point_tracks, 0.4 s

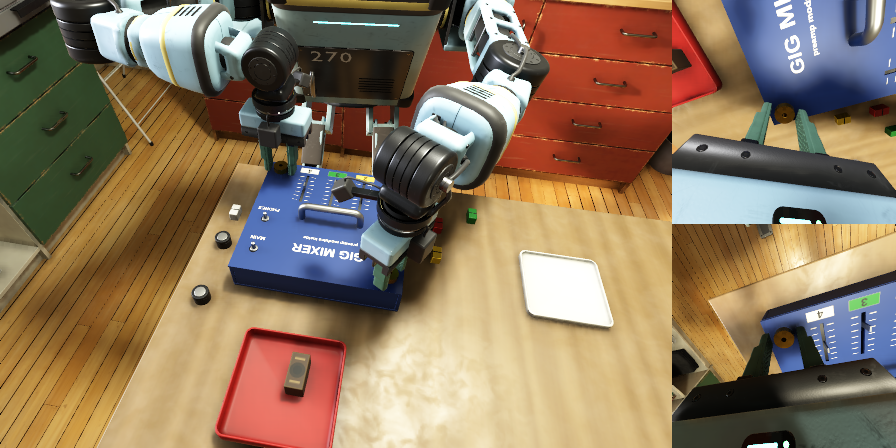R -103 -109 767, -3 64 77, 97 21 -13, 35. L 80 71 614, -3 64 77, 65 -57 50, 35. Base. Camera 1420, 2 -65 -76
0: (274.4, 109.2, 0.674)
1: (265.5, 161.3, 0.770)
2: (293.8, 167.0, 0.763)
10: (401.4, 217.9, 0.522)
11: (399.7, 259.2, 0.628)
12: (378.1, 282.5, 0.600)
base: (0.000, 0.000, 0.000)

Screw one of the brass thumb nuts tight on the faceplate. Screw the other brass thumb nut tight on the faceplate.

0: (275.4, 108.6, 0.675)
1: (267.3, 169.7, 0.755)
2: (292.6, 158.2, 0.778)
10: (401.8, 217.2, 0.521)
11: (384.6, 255.2, 0.630)
12: (395.0, 285.9, 0.596)
